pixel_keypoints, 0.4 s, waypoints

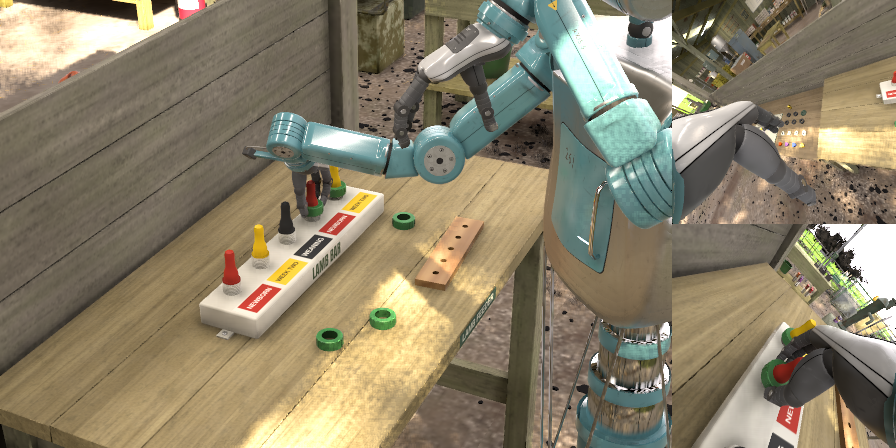R -48 -39 2158, 2 87 48, 48 -43 76, 40, tips 16 19 125, 24 74 126, 6 74 125. L 140 -120 1360, 2 87 49, 97 -14 20, 96, tips 15 12 123, 21 -106 124, 4 -106 125. Base. Camera 1087, -2 -87 -48

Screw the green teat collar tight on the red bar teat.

R473388500473481497476458503t500497500i500503500m500503500 L612220500653348500566364500 B500500500
